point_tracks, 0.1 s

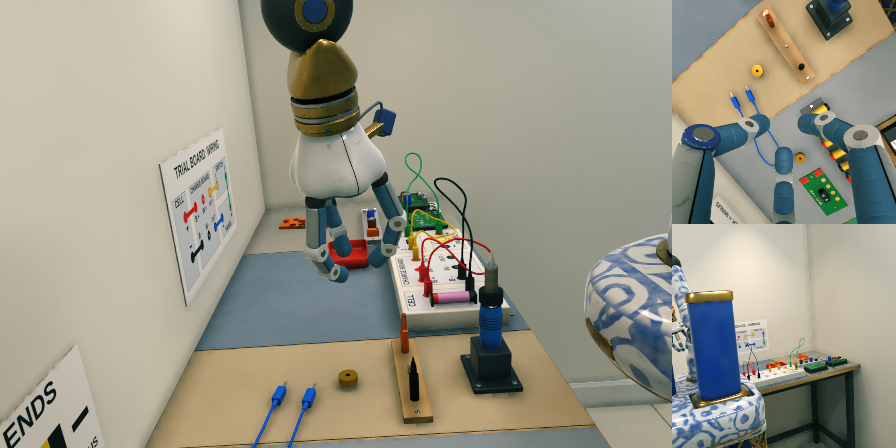R 18 34 546, 16 84 52, 40 42 -81, 31, tips 0 -23 147, 20 11 147, -21 12 147. Base. Camera 1234, -8 -95 -31
0: (332.9, 151.9, 0.484)
1: (341.6, 244.3, 0.567)
2: (362.4, 267.1, 0.526)
3: (0.000, -0.023, 0.147)
4: (0.020, 0.011, 0.147)
5: (-0.021, 0.012, 0.147)
base: (0.000, 0.000, 0.000)

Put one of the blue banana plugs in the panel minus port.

0: (310.4, 185.0, 0.497)
1: (319.2, 263.7, 0.587)
2: (350.4, 283.2, 0.554)
3: (0.000, -0.024, 0.147)
4: (0.020, 0.012, 0.147)
